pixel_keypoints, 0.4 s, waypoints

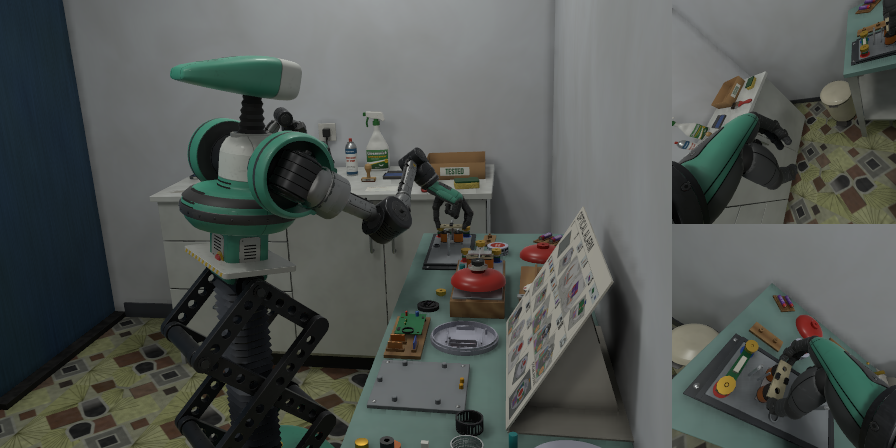R 337 0 2013, 7 95 30, 97 0 -25, 60, tips 15 10 124, 24 84 126, 7 85 125, -10 43 56, -22 41 51. L -52 -165 2239, 7 96 28, -90 18 -40, 30, tips 15 -24 125, 24 -69 126, 6 -69 125, -10 -41 66, -21 -39 59. Base. Camera 648, -7 -96 -28

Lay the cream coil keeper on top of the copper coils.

R612445501602503501625504502t501510499i500494500m500495499r500500500l501499501 L480369500476425500490422500t500500500i500500500m500500500r500500500l500500499 B500500500
